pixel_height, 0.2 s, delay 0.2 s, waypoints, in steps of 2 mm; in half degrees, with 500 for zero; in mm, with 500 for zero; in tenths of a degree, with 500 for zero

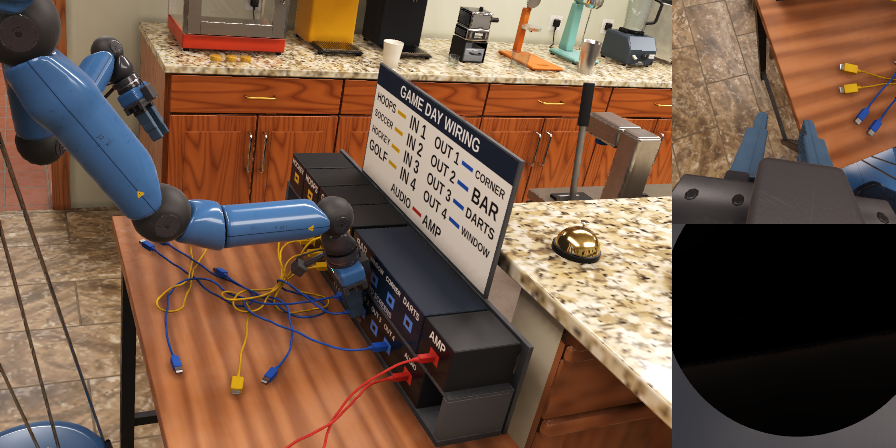R 148 802 1249, 32 94 12, 36 0 -93, 14. L -350 668 1730, 59 80 -8, -11 -2 -99, 34. Base. Camera 1662, 6 44 89, 99 -14 0

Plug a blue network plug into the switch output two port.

R355308428500500501486 L160132496500500501500 B501500501
